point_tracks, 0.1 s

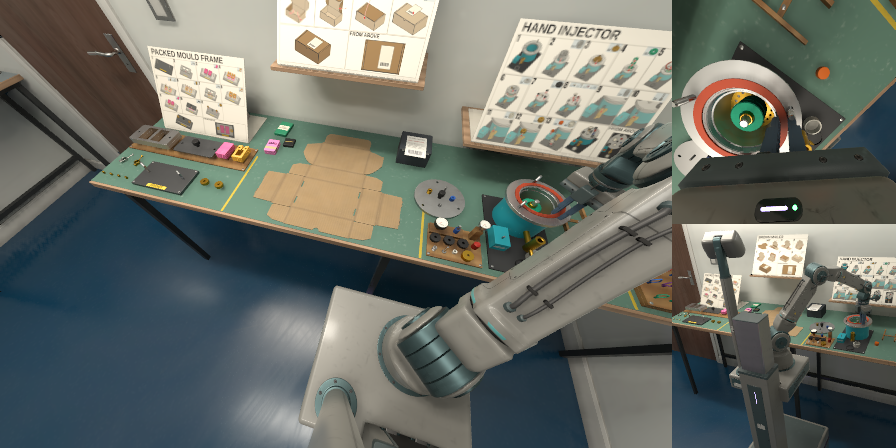R 631 -31 630, 1 54 84, 42 76 -50, 10. Base. Camera 635, 0 -53 -85
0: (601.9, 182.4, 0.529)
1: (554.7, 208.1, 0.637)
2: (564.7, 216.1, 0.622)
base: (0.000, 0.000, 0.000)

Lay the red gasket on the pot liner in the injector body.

0: (601.3, 182.3, 0.530)
1: (552.0, 206.4, 0.642)
2: (567.0, 218.2, 0.619)
